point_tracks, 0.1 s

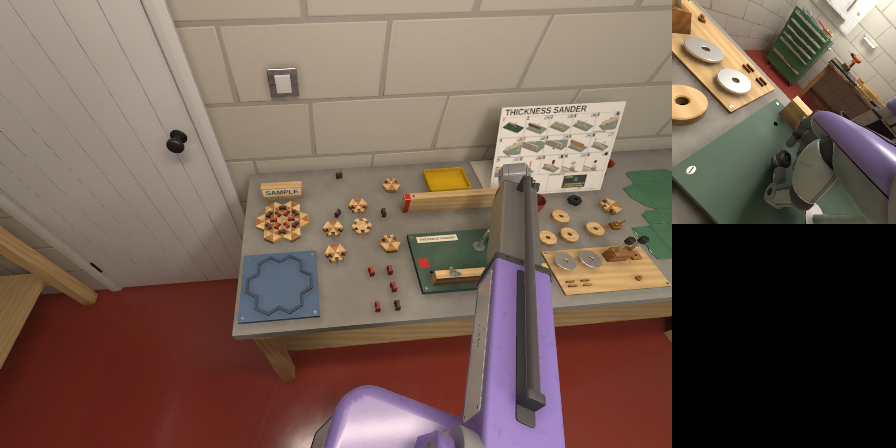R 532 71 949, 0 61 80, 27 77 -58, 16, tips 17 24 104, 17 72 105, 6 36 86, -9 32 78, -19 32 70. Base. Camera 831, 0 -60 -80
0: (528.6, 222.6, 0.854)
1: (505.7, 241.7, 0.960)
2: (512.6, 251.1, 0.939)
3: (0.017, 0.024, 0.104)
4: (0.017, 0.072, 0.105)
5: (0.006, 0.036, 0.086)
6: (-0.009, 0.032, 0.078)
7: (-0.019, 0.032, 0.070)
base: (0.000, 0.000, 0.000)

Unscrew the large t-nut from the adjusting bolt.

0: (528.2, 222.6, 0.854)
1: (505.4, 241.8, 0.959)
2: (512.2, 251.0, 0.939)
3: (0.017, 0.025, 0.104)
7: (-0.018, 0.033, 0.071)
